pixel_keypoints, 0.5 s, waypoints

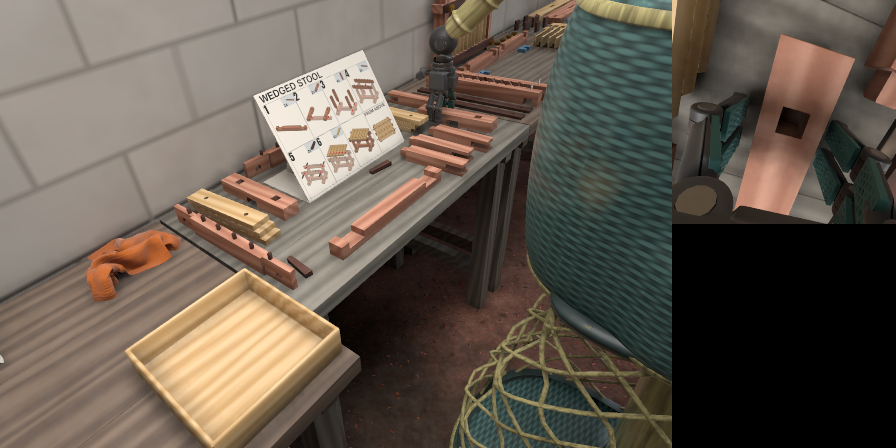R 350 -372 1497, 10 80 59, 63 -51 59, 74. Base. Camera 1438, -10 -80 -59

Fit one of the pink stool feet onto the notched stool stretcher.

R604280500598338507607329494
